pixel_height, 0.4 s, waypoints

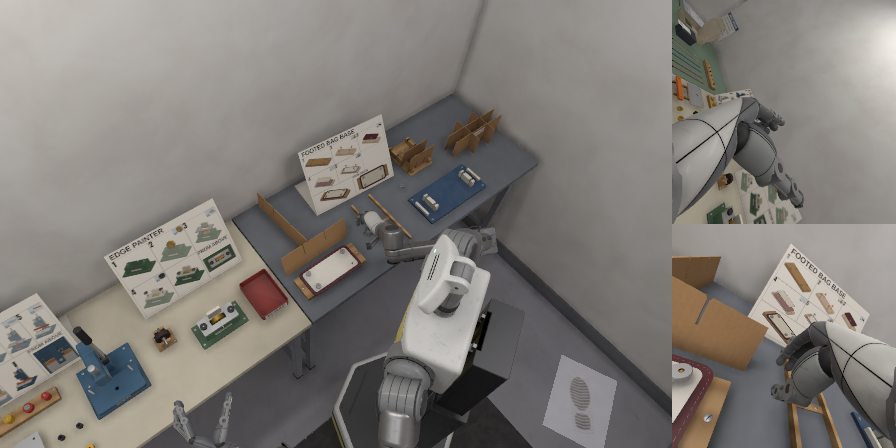R 183 1664 1066, -16 95 25, -40 -30 87, 30, tips 15 28 134, 26 74 136, 7 74 135, -11 43 72. L -271 1247 279, -19 -17 97, 98 -2 19, 104, tips 9 10 133, 25 -112 135, 7 -113 135, -11 -113 131. Base. Camera 1735, 4 84 54, 100 -4 0

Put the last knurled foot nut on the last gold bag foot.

R382204067515506495501t500500500r500500500 L203401488 B500500500
